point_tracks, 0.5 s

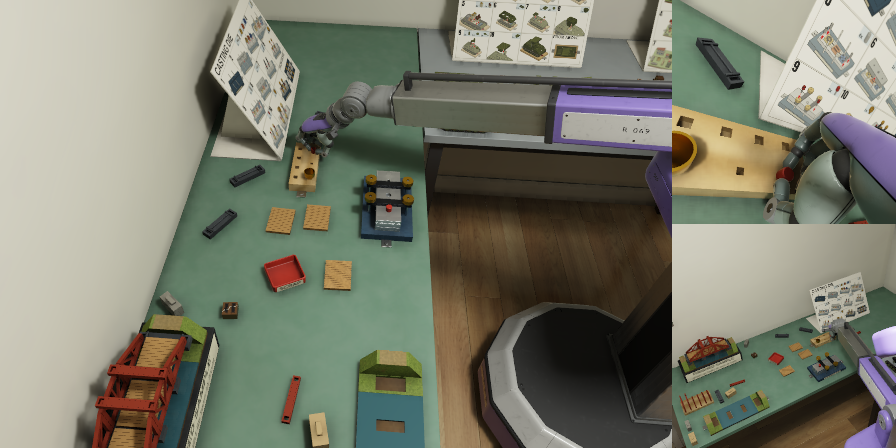R -59 -189 1440, -3 67 74, -85 -40 33, 0, tips 18 34 104, 19 60 104, 6 36 86, -9 31 78, -18 32 70. Base. Camera 975, 2 -66 -75
0: (312.9, 114.7, 1.351)
1: (316.2, 153.1, 1.437)
2: (309.9, 150.4, 1.443)
3: (0.018, 0.034, 0.104)
4: (0.019, 0.060, 0.104)
5: (0.006, 0.036, 0.086)
6: (-0.009, 0.031, 0.078)
7: (-0.018, 0.032, 0.070)
base: (0.000, 0.000, 0.000)

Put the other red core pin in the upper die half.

0: (313.2, 112.7, 1.347)
1: (316.4, 151.4, 1.432)
2: (310.0, 148.7, 1.439)
3: (0.018, 0.037, 0.102)
4: (0.020, 0.056, 0.102)
5: (0.006, 0.033, 0.080)
6: (-0.009, 0.030, 0.072)
7: (-0.017, 0.031, 0.065)
